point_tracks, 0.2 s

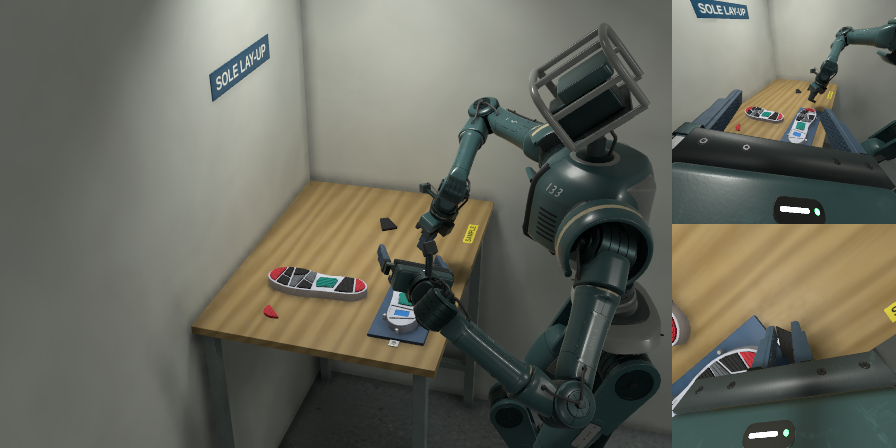R 242 51 2170, -26 66 71, 71 -37 60, 21. L 148 65 1600, -13 -41 90, 96 19 23, 110. Base. Camera 1179, -4 -87 -49
0: (439.7, 212.5, 2.085)
1: (419.2, 244.8, 2.158)
2: (428.8, 239.0, 2.182)
10: (422.9, 284.7, 1.492)
11: (439.2, 261.5, 1.615)
12: (378.5, 249.7, 1.585)
base: (0.000, 0.000, 0.000)

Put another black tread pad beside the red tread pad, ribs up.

0: (440.7, 216.3, 2.064)
1: (419.6, 250.2, 2.131)
2: (426.3, 244.1, 2.157)
10: (422.8, 284.8, 1.492)
11: (439.2, 261.6, 1.615)
12: (378.5, 249.8, 1.585)
